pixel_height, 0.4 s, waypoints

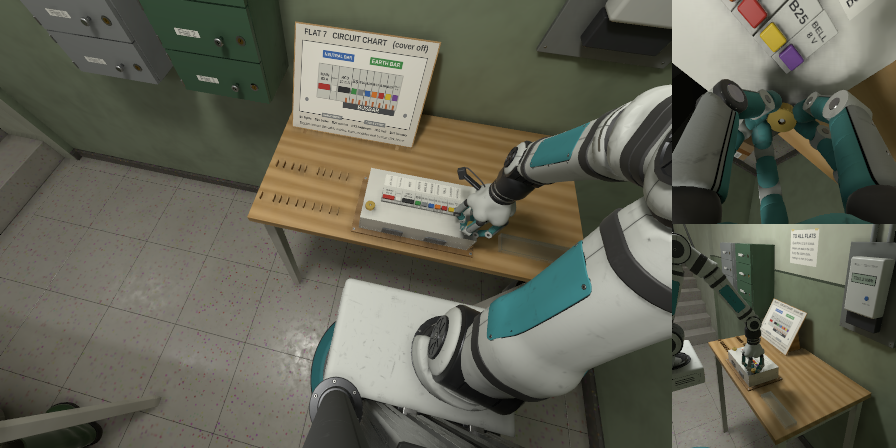R 357 670 330, -1 100 0, 95 1 -30, 22, tips 0 -17 145, 15 5 143, 8 16 146, -21 -5 139, -12 -17 144. Base. Camera 760, 0 90 44, 100 0 0

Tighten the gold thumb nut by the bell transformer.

R471225088499500500506t500494499i506497500m504506499r498509501l494501500
